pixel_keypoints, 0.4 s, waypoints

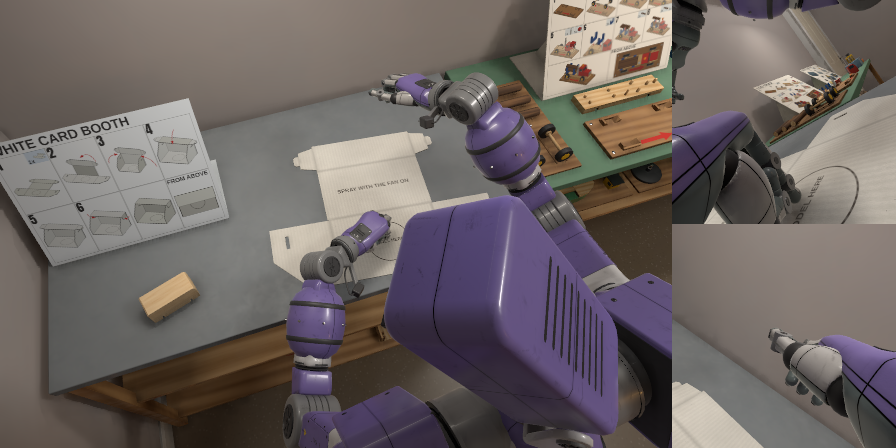R 133 -241 987, -24 33 91, -46 -87 20, 0, tips 64 96 80, 23 80 105, 4 84 111, -13 78 106. L 119 21 1065, 41 4 91, -55 80 21, 0, tips 20 -43 81, 21 -41 122, 6 -43 75, -10 -40 66. Base. Camera 960, -1 -49 -87

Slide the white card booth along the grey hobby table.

R566321590550366583547355583t499500499i500500500m500501501r500500500 L539534473551540476557530477t501498499i496496501m500500500r500500500 B500500500
